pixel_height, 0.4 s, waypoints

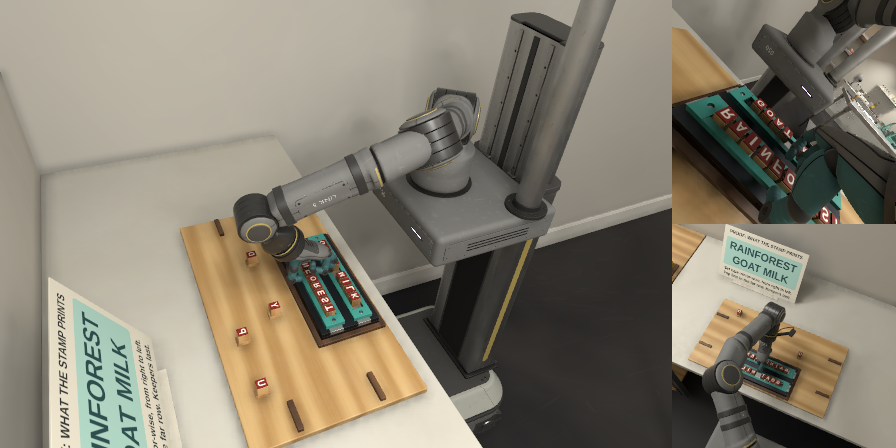R -13 712 702, 0 100 1, 92 0 39, 24, tips 13 14 91, 14 64 92, 5 37 53. Base. Camera 754, 3 63 77, 100 -5 0

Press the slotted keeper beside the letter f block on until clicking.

R310276043500499500498t500503500i500498500m500499509 B500500500
